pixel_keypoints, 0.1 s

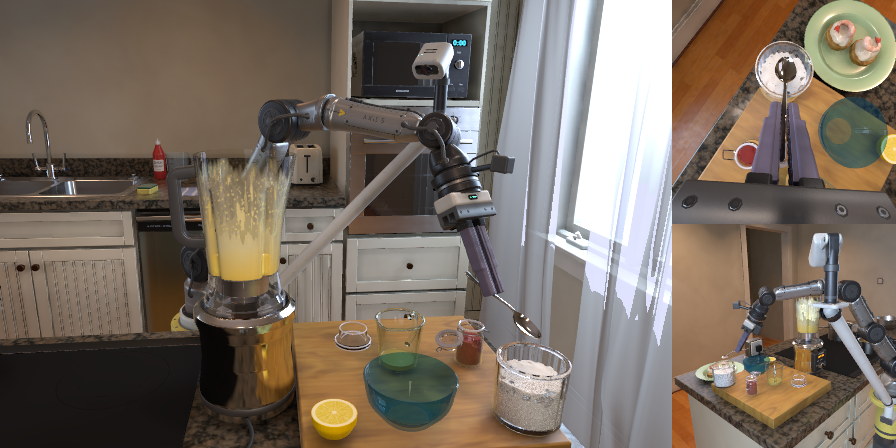R 219 88 701, 26 94 -23, -82 9 -57, 6. Camera 464, 1 -97 -25

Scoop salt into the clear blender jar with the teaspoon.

R635488483660610497651614502
